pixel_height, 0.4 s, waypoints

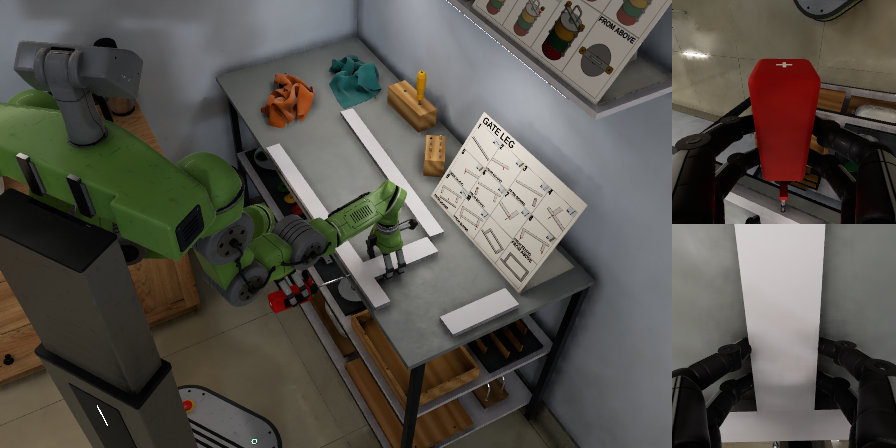R 123 1449 1206, 1 100 0, 45 0 -89, 52, tips 20 -34 145, 18 34 145, -18 35 145, -18 -34 145. L -118 1445 1099, 36 91 -19, -43 35 84, 34, tips 19 24 145, 18 -26 144, -18 -25 144, -18 25 145. Base. Camera 1463, -1 73 68, 100 1 0

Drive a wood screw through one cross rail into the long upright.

R382266005500500501485t498547475i500437459m500436457r500562459 L297292022501500498485t499454470i500559454m500558454r500441452 B500500500
